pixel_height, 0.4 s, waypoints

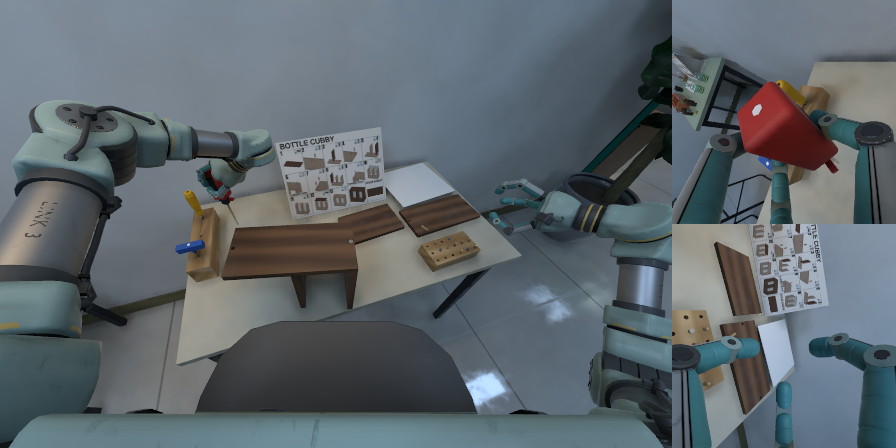R 424 408 429, -59 39 70, 42 -59 69, 56, tips 0 -36 137, 31 18 137, -31 18 137. L -373 427 530, -78 60 18, 40 26 88, 31, tips 0 38 146, 4 -15 141, -12 -13 143. Base. Head 0 49. Camera 688, 0 76 66, 100 0 0

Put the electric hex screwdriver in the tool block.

R496201281500500500499t500500500i500500500m499501500 L166198260517448521485t500453474i501531491m514530480 B500500500
